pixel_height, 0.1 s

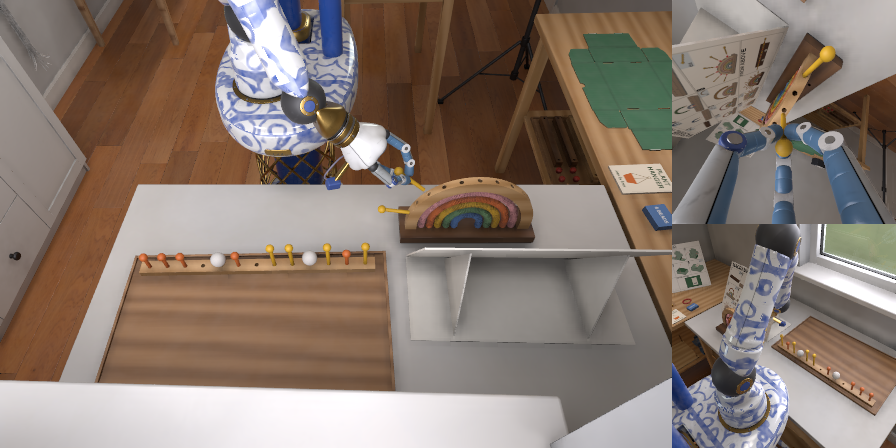R 103 642 584, 70 71 -2, 1 2 100, 3, tips 0 -10 146, 9 4 146, -8 4 146. Base. Camera 836, -4 81 59, 100 4 0

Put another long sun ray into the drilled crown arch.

R404175190501500500497t500507497i491494495m510496494 B500500500
